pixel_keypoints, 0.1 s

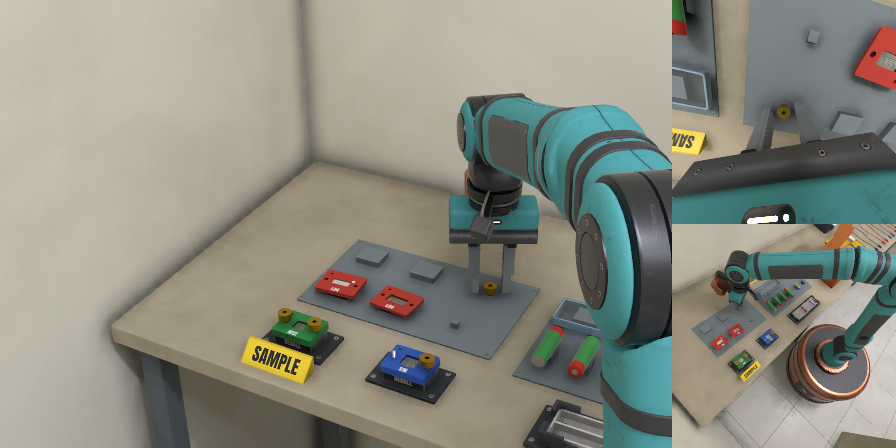R 204 77 1382, 4 86 51, -100 -1 9, 30. Camera 806, -4 -86 -51

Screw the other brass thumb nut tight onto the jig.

R655471501671588501633587501
